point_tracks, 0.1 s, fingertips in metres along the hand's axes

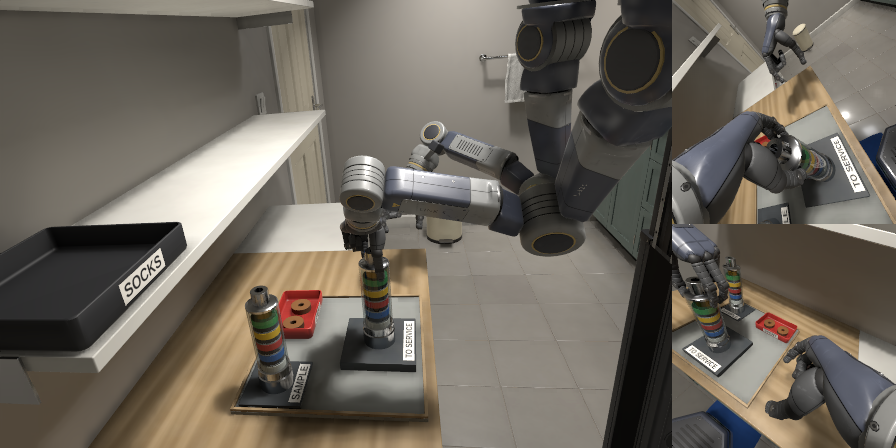R 161 5 1087, 11 99 -3, -99 11 -1, 45, tips 15 6 125, 15 87 125, 6 44 74, -10 40 66, -21 39 59. L 73 81 868, 10 91 40, 2 40 -92, 53, tips 25 -12 125, 23 -82 126, 3 -80 126, -10 -43 56, -22 -42 51. Base. Camera 632, -10 -91 -40
0: (395.1, 176.4, 1.090)
1: (413.9, 223.5, 1.087)
2: (387.7, 226.5, 1.086)
3 thumb: (0.015, 0.006, 0.125)
4 index: (0.015, 0.087, 0.125)
5 middle: (0.006, 0.044, 0.074)
6 ring: (-0.010, 0.040, 0.066)
7 little: (-0.021, 0.039, 0.059)
10: (368.1, 207.6, 0.820)
11: (374.2, 274.0, 0.834)
12: (370.4, 255.7, 0.901)
13 thumb: (0.025, -0.012, 0.125)
14 index: (0.023, -0.082, 0.126)
15 middle: (0.003, -0.080, 0.126)
16 ring: (-0.010, -0.043, 0.056)
17 little: (-0.022, -0.042, 0.051)
base: (0.000, 0.000, 0.000)

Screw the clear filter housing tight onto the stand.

0: (395.3, 176.3, 1.090)
1: (414.1, 223.5, 1.087)
2: (388.0, 226.4, 1.086)
3 thumb: (0.016, 0.005, 0.124)
10: (368.0, 206.8, 0.819)
11: (374.2, 273.9, 0.831)
12: (371.3, 254.3, 0.903)
13 thumb: (0.025, -0.009, 0.125)
14 index: (0.023, -0.085, 0.126)
15 middle: (0.004, -0.083, 0.126)
16 ring: (-0.011, -0.042, 0.056)
17 little: (-0.021, -0.042, 0.051)
